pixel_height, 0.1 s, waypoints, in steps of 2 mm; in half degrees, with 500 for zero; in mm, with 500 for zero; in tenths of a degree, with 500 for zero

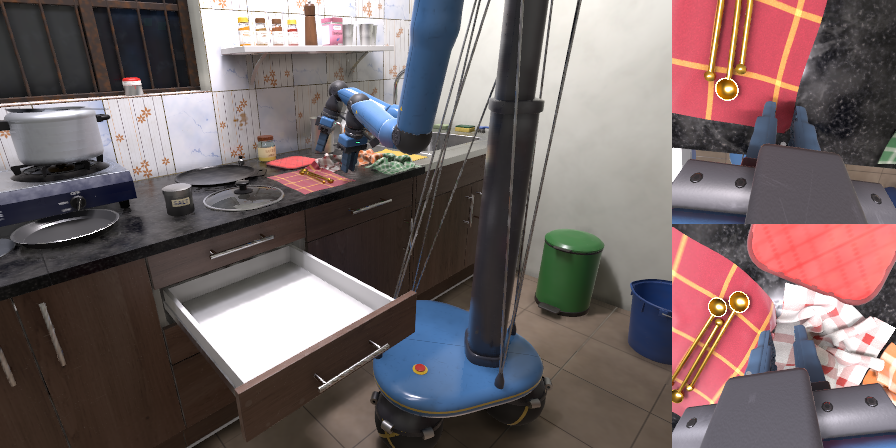R -72 297 1554, -35 93 5, 18 2 98, 23. L 31 334 1365, -18 96 23, 79 0 61, 18. Base. Camera 1182, -1 37 93, 100 4 0

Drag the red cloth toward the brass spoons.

R318148440497516494500 L347168422 B500500500
